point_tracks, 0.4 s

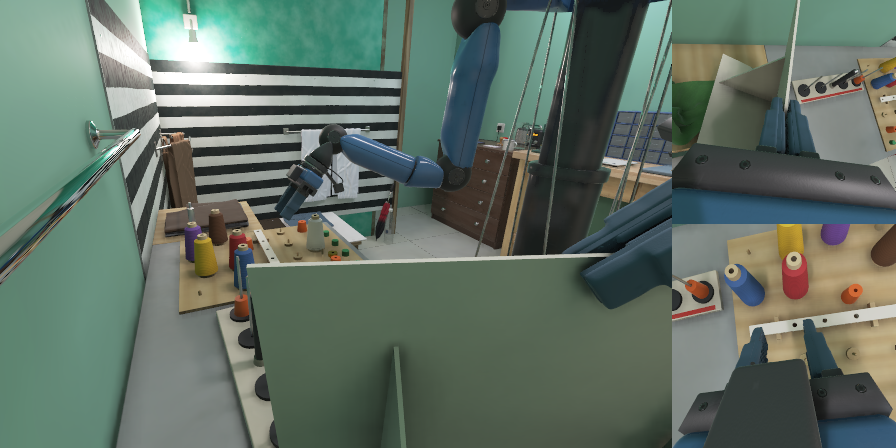R -135 -34 871, -57 82 3, -41 -32 85, 44. L 151 26 190, -73 60 33, -4 -52 85, 7. Base. Camera 443, 2 -93 -36
0: (309.4, 171.6, 0.867)
1: (286.5, 213.7, 0.844)
2: (279.5, 206.4, 0.898)
10: (870.0, 121.2, 0.151)
11: (586.8, 254.9, 0.202)
12: (621.3, 285.5, 0.179)
base: (0.000, 0.000, 0.000)

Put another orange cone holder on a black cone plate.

0: (316.5, 170.6, 0.966)
1: (296.2, 208.2, 0.944)
2: (289.4, 201.9, 0.999)
10: (870.0, 119.4, 0.151)
11: (590.8, 257.2, 0.199)
12: (616.4, 279.8, 0.182)
